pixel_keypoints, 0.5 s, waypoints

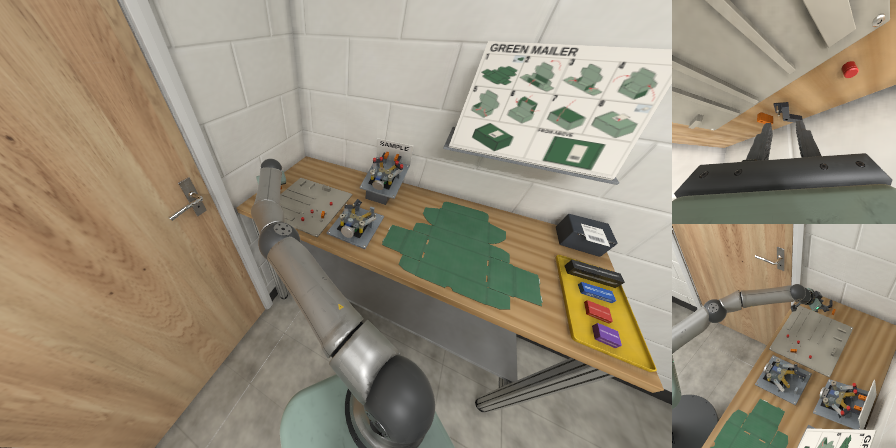R -292 -170 1017, -27 11 96, -91 28 -29, 34. Base. Head -21 44. Camera 627, 0 -72 -69

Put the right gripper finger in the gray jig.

R436439532442448528430452528 E501500
